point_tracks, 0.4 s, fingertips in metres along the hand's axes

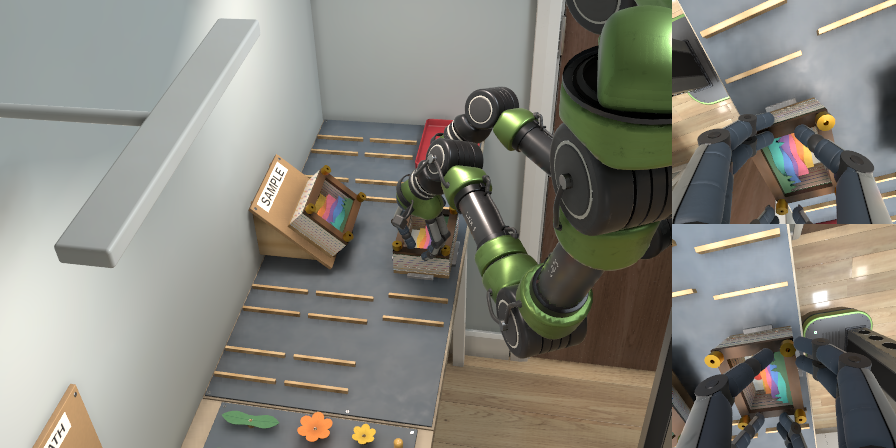R 228 -44 1667, 8 77 63, 95 14 -28, 22, tips 0 -20 146, 12 19 147, -12 20 147. L 159 41 1591, 7 76 64, -79 -35 51, 22, tips 0 20 145, 12 -19 147, -12 -18 146. Base. Camera 1128, -8 -77 -63
0: (451.2, 150.4, 1.592)
1: (439.9, 199.3, 1.673)
2: (461.1, 202.2, 1.661)
3 thumb: (0.000, -0.020, 0.146)
4 index: (0.012, 0.019, 0.147)
5 middle: (-0.012, 0.020, 0.147)
10: (418.4, 195.0, 1.514)
11: (409.9, 240.9, 1.602)
12: (428.4, 248.9, 1.581)
13 thumb: (0.000, 0.020, 0.145)
14 index: (0.012, -0.019, 0.147)
15 middle: (-0.012, -0.018, 0.146)
base: (0.000, 0.000, 0.000)

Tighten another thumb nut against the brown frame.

0: (427.6, 145.1, 1.593)
1: (418.1, 197.5, 1.666)
2: (438.2, 193.1, 1.672)
5 middle: (-0.012, 0.019, 0.147)
10: (418.9, 197.8, 1.517)
11: (409.5, 243.4, 1.605)
12: (430.3, 252.3, 1.581)
13 thumb: (0.000, 0.021, 0.146)
15 middle: (-0.012, -0.025, 0.148)
